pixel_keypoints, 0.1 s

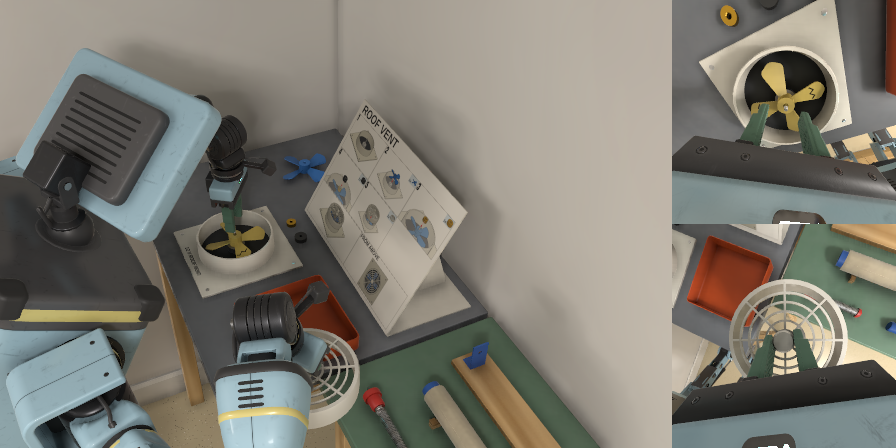R -50 218 1182, 22 43 88, 87 32 -37, 27. L -218 -11 1597, 1 76 65, -18 64 -74, 42. Base. Camera 1118, -1 -76 -65

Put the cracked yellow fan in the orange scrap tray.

R447670500458697498477711502 L393442512392521512403494511 B500500500
